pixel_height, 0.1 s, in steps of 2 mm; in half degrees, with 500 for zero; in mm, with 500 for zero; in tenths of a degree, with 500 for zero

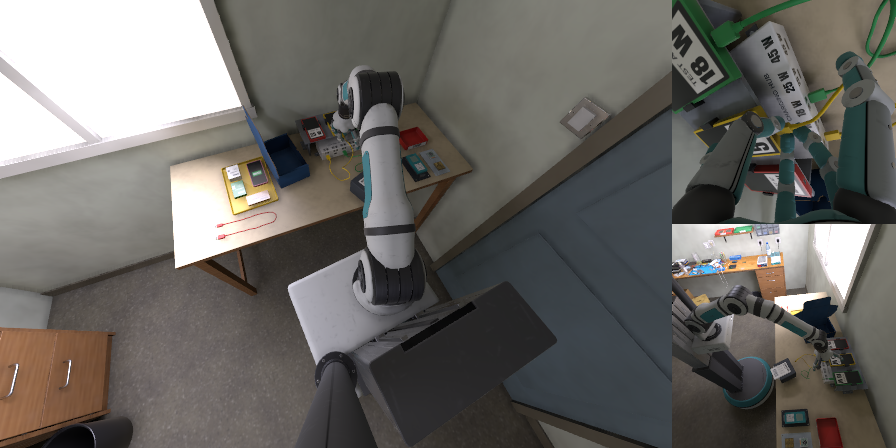R 31 736 858, -5 96 29, -87 10 -49, 11, tips 0 -12 146, 90 -29 145, 15 10 148, -2 11 145, -90 -29 144. Base. Camera 1692, 0 89 46, 100 0 0

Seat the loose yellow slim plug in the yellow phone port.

R341132480502500500489t500520486i500500500m480483485r506483489l500500500 B500500500
